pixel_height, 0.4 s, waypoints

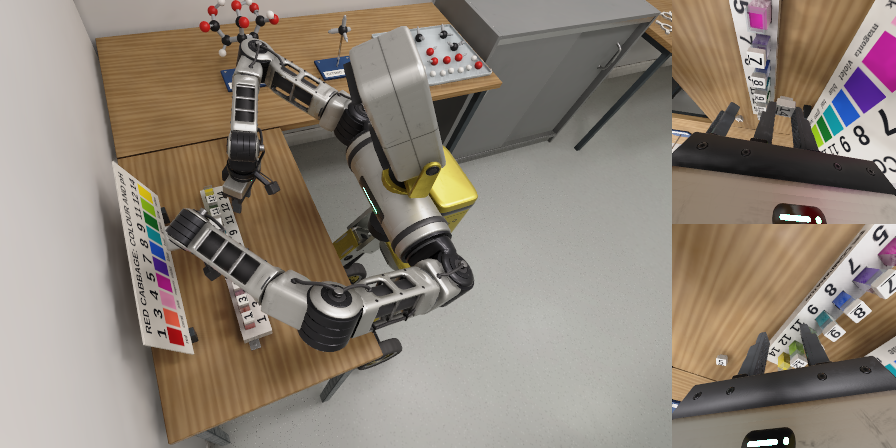R -132 843 579, -9 100 2, -31 -1 -95, 44. L -204 798 441, -13 89 43, -95 1 -30, 23. Base. Camera 950, 11 84 53, 99 -13 0

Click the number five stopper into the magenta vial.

R239159097498540493500 L202188148500492500490 B500500500
